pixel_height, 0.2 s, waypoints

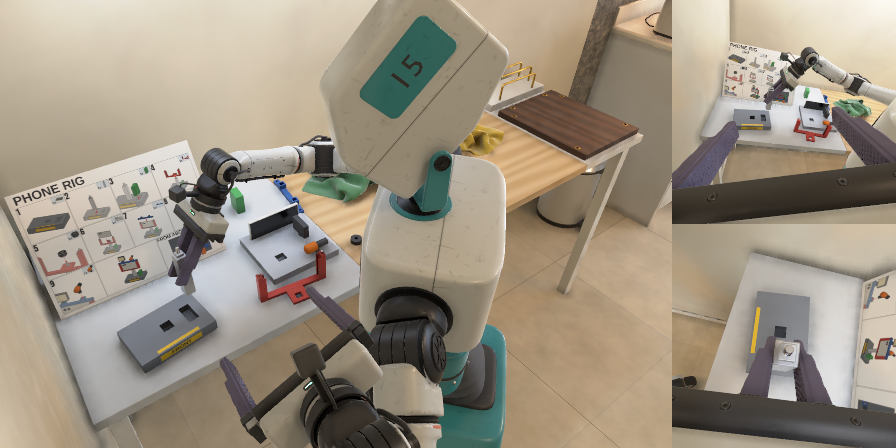R -334 807 790, -40 85 -35, -65 0 76, 23. L -78 537 424, -43 35 83, 76 -35 55, 128. Base. Camera 954, 0 64 77, 100 0 0

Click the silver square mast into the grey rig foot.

R153302114500502501477 L273332418500500500500 B500500500
